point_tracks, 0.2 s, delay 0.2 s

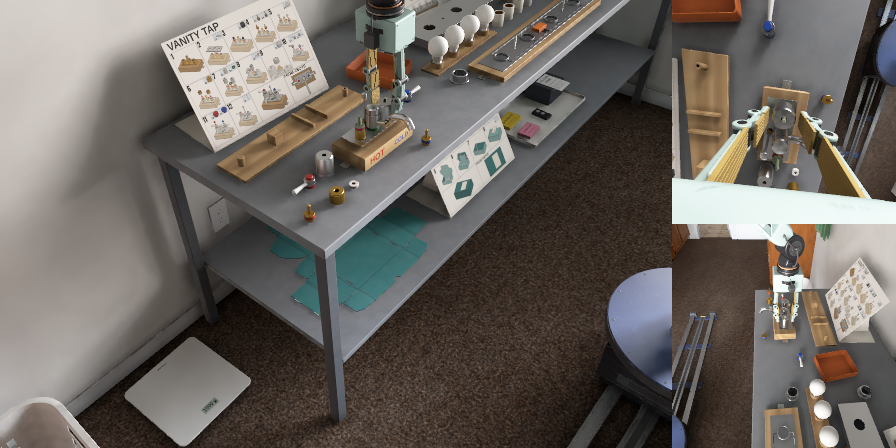R 126 -319 1672, 5 72 69, 75 43 -51, 60. Base. Camera 1842, -5 -72 -69
0: (384.1, 56.0, 1.589)
1: (372.1, 93.1, 1.692)
2: (396.6, 103.5, 1.652)
base: (0.000, 0.000, 0.000)

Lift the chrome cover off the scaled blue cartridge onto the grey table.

0: (384.1, 56.4, 1.591)
1: (375.0, 94.7, 1.688)
2: (393.4, 102.5, 1.658)
